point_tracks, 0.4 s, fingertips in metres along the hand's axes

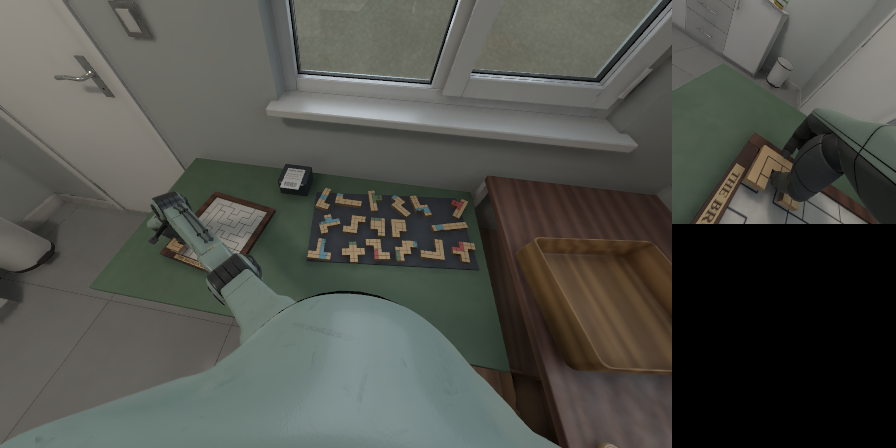R -612 55 860, -1 57 82, -94 -30 20, 10, tips 20 36 148, 21 77 150, 8 54 76, -14 52 68. Base. Camera 781, 0 -57 -82
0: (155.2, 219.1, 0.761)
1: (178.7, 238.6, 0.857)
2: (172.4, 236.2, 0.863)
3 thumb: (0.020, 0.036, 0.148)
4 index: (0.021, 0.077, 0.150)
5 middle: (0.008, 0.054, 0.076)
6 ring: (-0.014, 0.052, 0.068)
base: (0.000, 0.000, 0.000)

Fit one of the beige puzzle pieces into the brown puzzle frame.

0: (156.3, 220.1, 0.766)
1: (178.4, 239.0, 0.863)
2: (174.3, 237.4, 0.867)
3 thumb: (0.022, 0.058, 0.141)
4 index: (0.024, 0.056, 0.143)
5 middle: (0.008, 0.054, 0.075)
